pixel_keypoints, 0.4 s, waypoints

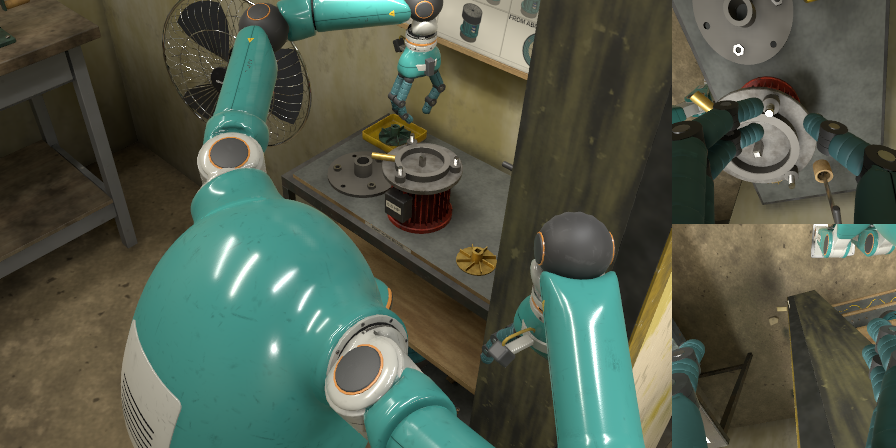R 239 199 856, 3 75 66, -53 -55 64, 126, tips 0 -75 146, 12 74 147, -12 74 147. L 165 -233 1474, 2 75 67, 89 -32 33, 32, tips 0 24 145, 12 -24 147, -12 -24 146. Base. Camera 1024, -3 -75 -66

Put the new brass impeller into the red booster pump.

R715649500 L609286451618366448589367459t500501500i500499500m500500500 B500500500
